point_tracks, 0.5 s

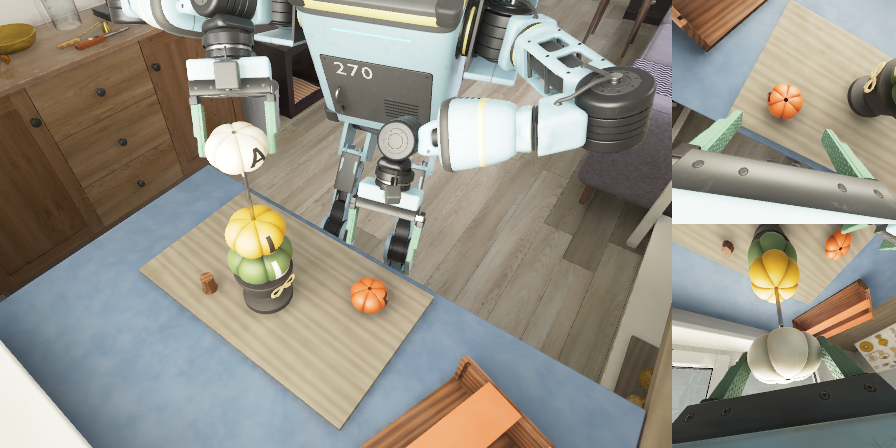R -144 -113 632, 5 98 19, 100 -6 7, 88. L 85 41 825, -14 91 40, -92 -26 28, 110. Base. Camera 759, -1 -69 -73
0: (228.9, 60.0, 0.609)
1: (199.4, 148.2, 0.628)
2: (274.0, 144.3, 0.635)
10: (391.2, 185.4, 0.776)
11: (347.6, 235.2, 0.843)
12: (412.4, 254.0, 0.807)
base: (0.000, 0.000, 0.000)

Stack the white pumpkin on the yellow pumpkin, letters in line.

0: (233.1, 84.8, 0.635)
1: (209.0, 168.8, 0.656)
2: (274.4, 164.4, 0.662)
